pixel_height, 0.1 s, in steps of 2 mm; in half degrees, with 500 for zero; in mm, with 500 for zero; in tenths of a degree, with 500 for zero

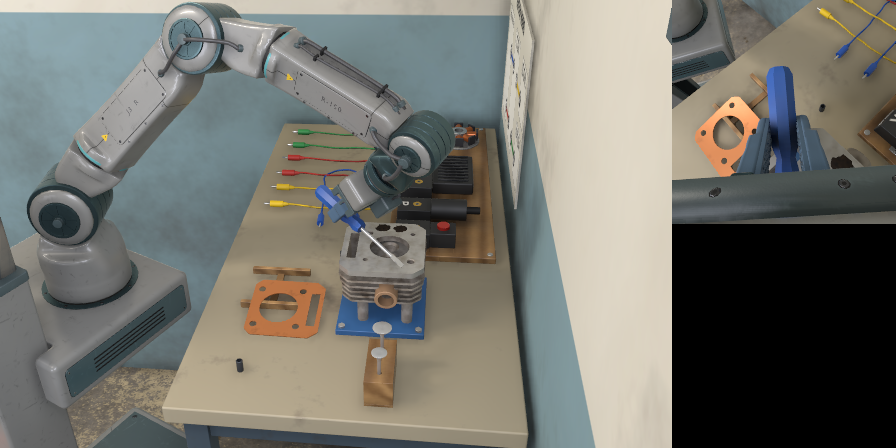R -8 616 1023, -47 73 49, 73 1 69, 22. Base. Camera 1619, -2 53 85, 100 3 0

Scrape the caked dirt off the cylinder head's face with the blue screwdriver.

R326208502501500501478 B500500500
